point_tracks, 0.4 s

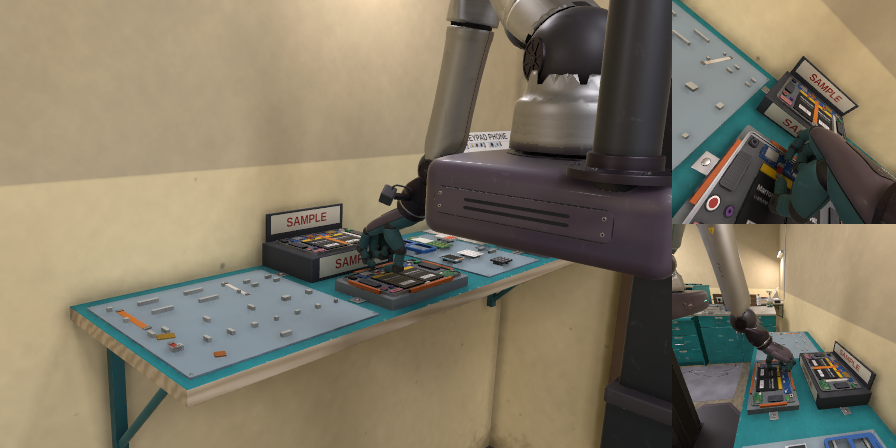R 85 92 1151, -3 98 21, -68 -17 71, 14, tips 17 26 107, 17 67 108, 7 44 74, -10 42 64, -22 40 58. Base. Camera 355, 3 -98 -21
0: (382.3, 209.3, 1.126)
1: (386.3, 273.1, 1.139)
2: (373.0, 269.0, 1.163)
3: (0.017, 0.026, 0.107)
4: (0.017, 0.067, 0.108)
5: (0.007, 0.044, 0.074)
6: (-0.010, 0.042, 0.064)
7: (-0.022, 0.040, 0.058)
base: (0.000, 0.000, 0.000)

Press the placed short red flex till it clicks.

0: (383.1, 202.4, 1.124)
1: (387.2, 266.5, 1.136)
2: (373.7, 262.5, 1.161)
6: (-0.010, 0.041, 0.065)
7: (-0.021, 0.039, 0.059)
